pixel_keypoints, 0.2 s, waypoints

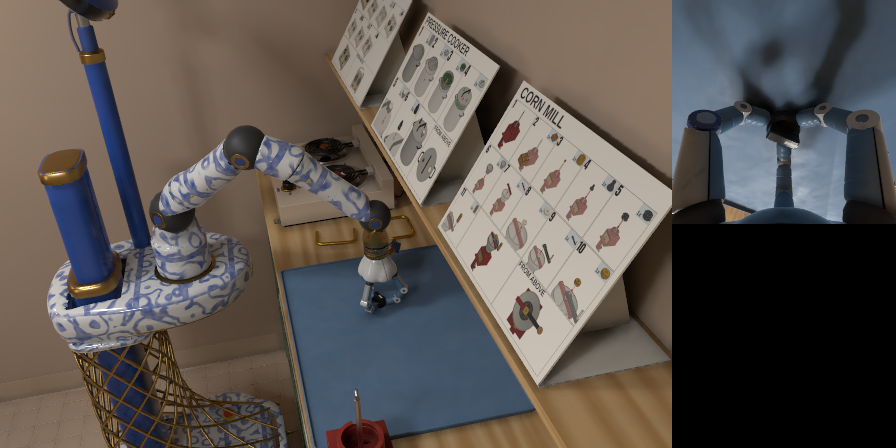R 106 196 1653, 7 85 52, 44 44 -78, 33, tips 0 -25 133, 20 12 133, -21 12 133. Base. Camera 1034, -8 -85 -52

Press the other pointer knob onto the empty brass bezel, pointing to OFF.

R540558500539612496545623504t500499500i499500500m501500500 B500500500
